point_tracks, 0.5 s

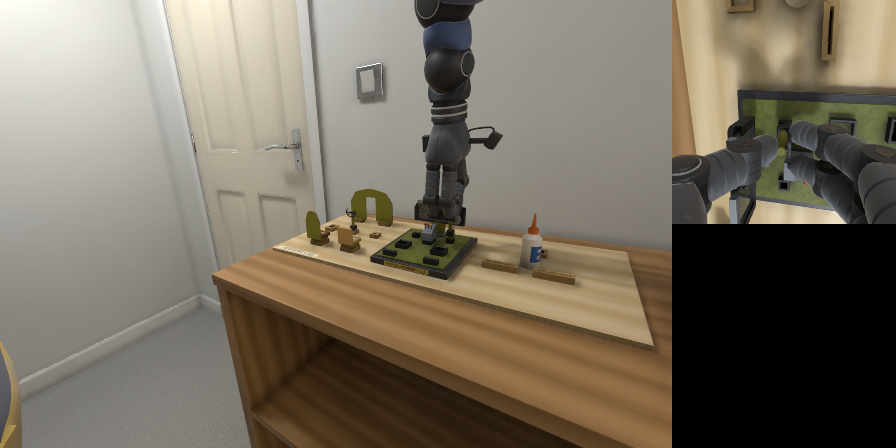R 230 -26 619, 17 89 43, -63 43 -64, 8, tips 0 -16 176, 15 14 178, -15 15 178. Base. Camera 277, -7 -95 -30
0: (448.4, 151.7, 0.567)
1: (451.7, 207.6, 0.628)
2: (446.3, 213.2, 0.610)
3: (0.000, -0.016, 0.176)
4: (0.015, 0.014, 0.178)
5: (-0.015, 0.015, 0.178)
base: (0.000, 0.000, 0.000)

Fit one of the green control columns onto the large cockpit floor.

0: (444.2, 158.9, 0.559)
1: (451.3, 210.6, 0.627)
2: (447.5, 216.0, 0.616)
3: (0.000, -0.009, 0.173)
4: (0.015, 0.008, 0.176)
5: (-0.015, 0.010, 0.176)
